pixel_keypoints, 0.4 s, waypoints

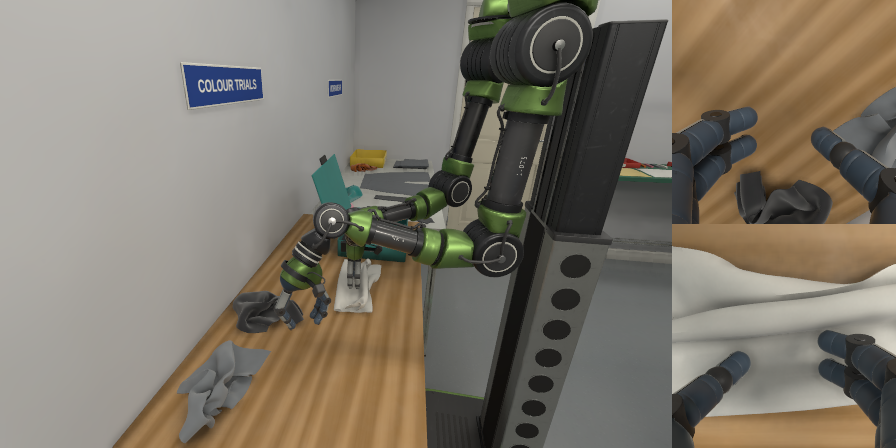R 62 181 1147, 1 93 38, -12 38 -92, 49, tips 0 -34 146, 12 33 147, -12 33 146. L -72 211 775, 1 92 38, -88 19 -43, 39, tips 0 29 145, 12 -28 147, -12 -27 147. Base. Camera 1494, 0 -92 -38

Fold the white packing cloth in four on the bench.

R518535503518575507517594499t500500500i500500500m500500500 L464570500t500500500i500500500m500500499 B500500500
